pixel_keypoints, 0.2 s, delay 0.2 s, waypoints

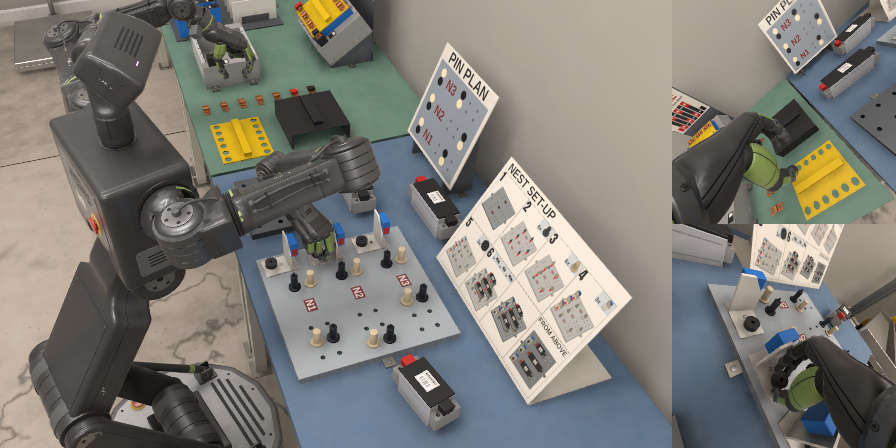R -42 60 1609, -1 73 68, 80 42 -44, 22, tips 15 26 125, 25 62 127, 6 64 126, -10 40 66, -21 39 60. L -260 -391 1803, 1 73 68, -97 17 -17, 34, tips 15 -23 124, 24 -72 125, 6 -71 125, -10 -40 66, -21 -39 59. Base. Camera 1174, 0 -73 -69

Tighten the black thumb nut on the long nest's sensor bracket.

R481479502477534498484541502t503534486i496484493m499485492r500500496l501501496 L394210500388275500411271500t500501500i500500500m500500500r500500500l500500500 B500500500
